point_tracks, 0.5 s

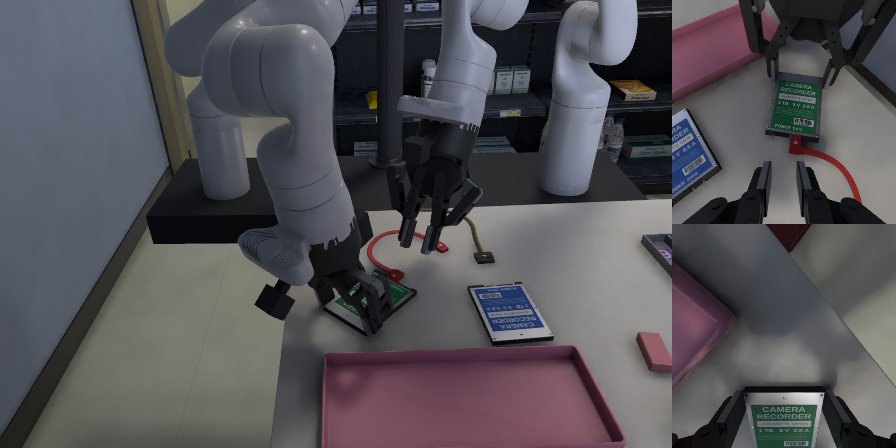R 13 99 625, 22 71 67, -72 -34 60, 69. L 110 11 688, -24 96 12, -82 -27 50, 24. Camera 437, -5 -85 -53
0: (322.8, 236.0, 0.545)
1: (374.9, 323.2, 0.598)
2: (320.1, 290.4, 0.652)
10: (443.5, 141.5, 0.674)
11: (404.1, 226.6, 0.699)
12: (434.4, 235.9, 0.677)

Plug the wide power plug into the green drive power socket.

0: (323.0, 236.1, 0.545)
1: (371.7, 321.4, 0.601)
2: (322.8, 291.9, 0.649)
10: (448.9, 136.7, 0.675)
11: (414.8, 223.9, 0.701)
12: (446.8, 231.1, 0.683)
